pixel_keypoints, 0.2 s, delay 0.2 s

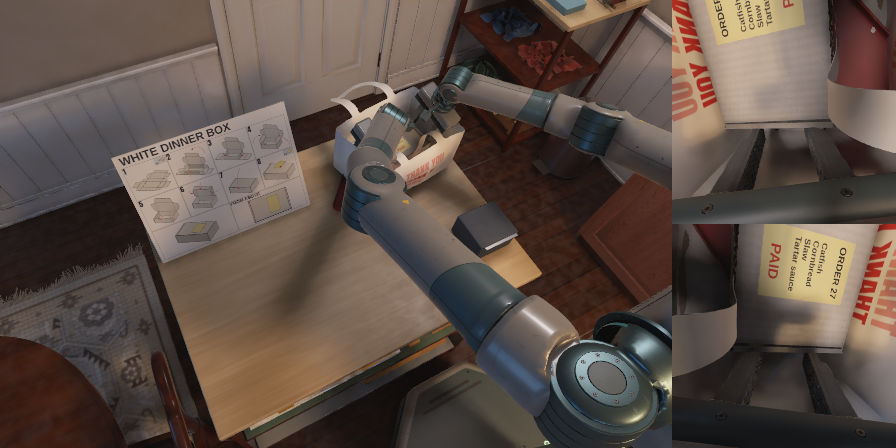R 248 -282 1392, -19 24 95, -57 -82 9, 50. L 59 -161 1312, -26 29 92, 55 83 -10, 50. Base. Camera 1106, 4 -51 -86

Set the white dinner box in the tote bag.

R599323489590367490576338490 L534382486526424488513396487 B500500500
